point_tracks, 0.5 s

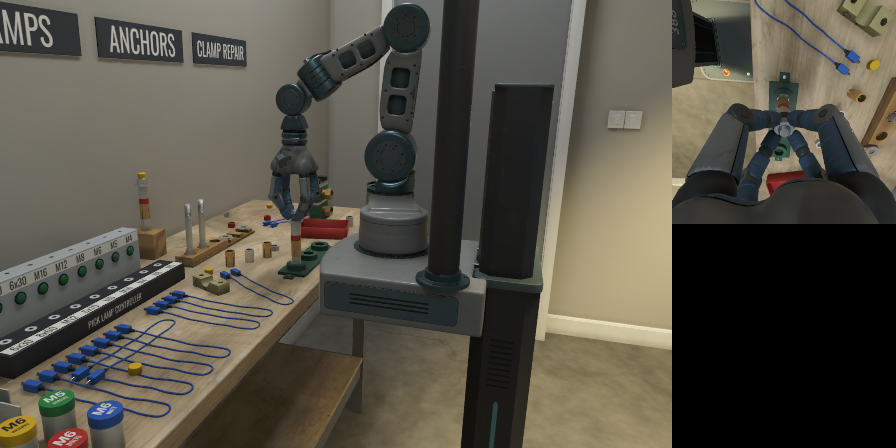R -98 -30 1281, -1 97 26, -52 -22 82, 21, tips 0 -19 157, 19 0 157, 0 21 157, -20 0 157. Base. Camera 452, 1 -97 -26
0: (293.6, 160.4, 1.250)
1: (298.1, 212.3, 1.264)
2: (290.2, 208.8, 1.298)
3: (0.000, -0.019, 0.157)
4: (0.019, 0.000, 0.157)
5: (0.000, 0.021, 0.157)
6: (-0.020, 0.000, 0.157)
base: (0.000, 0.000, 0.000)

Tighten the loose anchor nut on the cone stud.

0: (293.7, 160.0, 1.250)
1: (290.8, 211.2, 1.270)
2: (297.3, 209.2, 1.291)
3: (0.000, -0.011, 0.153)
4: (0.003, 0.002, 0.149)
5: (0.001, 0.005, 0.149)
6: (-0.006, 0.002, 0.150)
